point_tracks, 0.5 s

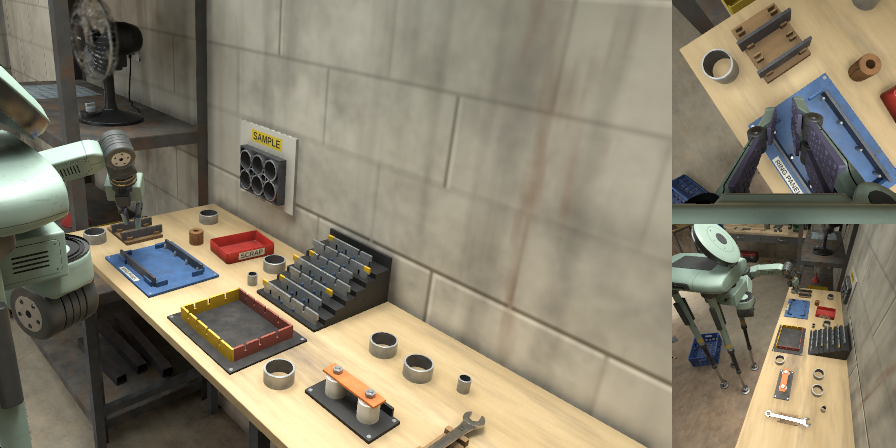R -535 -16 1503, -13 63 76, 99 2 15, 18. Camera 697, 7 -93 -37
0: (124.3, 185.8, 1.412)
1: (123.5, 216.9, 1.501)
2: (138.6, 217.2, 1.506)

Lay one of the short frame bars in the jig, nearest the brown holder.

0: (112.3, 177.7, 1.473)
1: (122.5, 205.7, 1.573)
2: (134.9, 207.9, 1.565)
